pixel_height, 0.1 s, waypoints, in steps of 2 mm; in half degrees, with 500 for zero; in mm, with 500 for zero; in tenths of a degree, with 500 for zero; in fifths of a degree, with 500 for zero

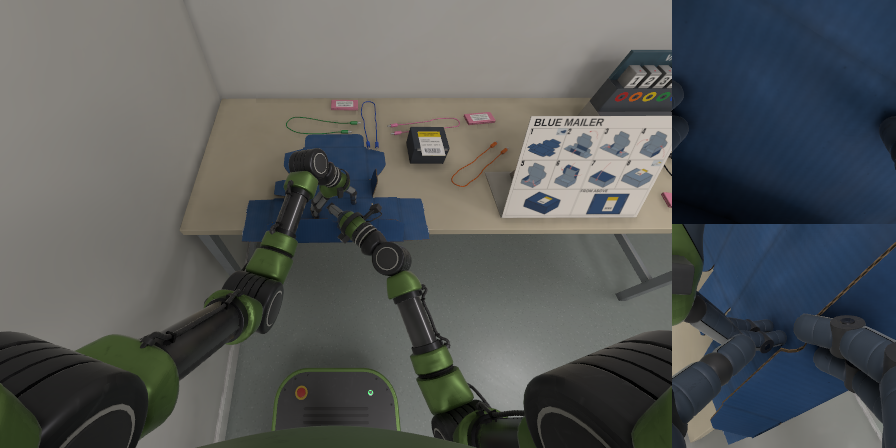R 7 698 456, -33 67 67, 62 68 -38, 28, tips 0 -26 146, 12 14 144, -12 25 147. L -4 759 534, -1 100 -1, 91 1 42, 115, tips 0 67 146, 12 -65 147, -12 -65 147. Base. Head 0 58. Camera 1577, 0 85 53, 100 0 0

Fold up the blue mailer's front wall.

R345238438500500500506t500501500i500513504m500499500 L333210402499501499485t500490503i500515503m500510502 B500500500 E499500
